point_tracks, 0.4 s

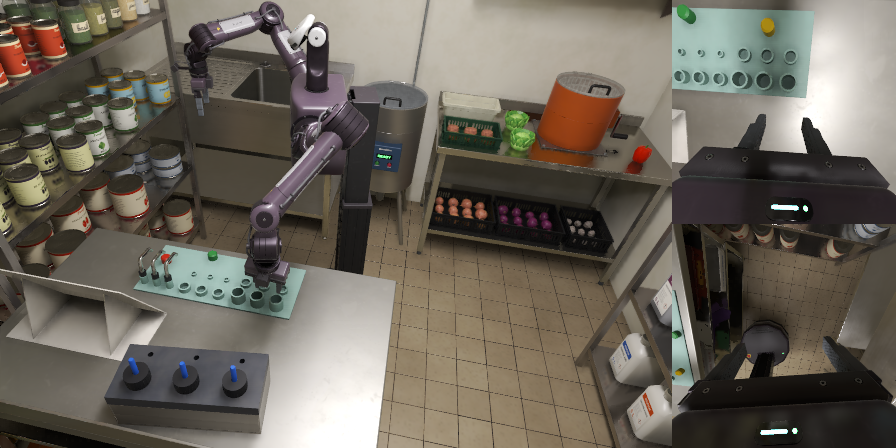R -516 -461 1719, -5 77 63, -6 -63 77, 110. L -190 174 1239, -9 58 81, 97 24 -7, 51. Base. Camera 1109, 6 -77 -63
0: (198.3, 74.5, 1.643)
1: (199.6, 112.2, 1.668)
2: (205.5, 98.0, 1.769)
10: (266.0, 263.3, 1.142)
11: (279.6, 288.1, 1.237)
12: (255.4, 281.7, 1.241)
base: (0.000, 0.000, 0.000)

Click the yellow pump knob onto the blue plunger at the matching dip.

0: (198.5, 74.5, 1.643)
1: (199.8, 112.1, 1.669)
2: (205.7, 97.9, 1.769)
10: (270.0, 258.9, 1.219)
11: (280.7, 275.8, 1.328)
12: (256.9, 274.4, 1.318)
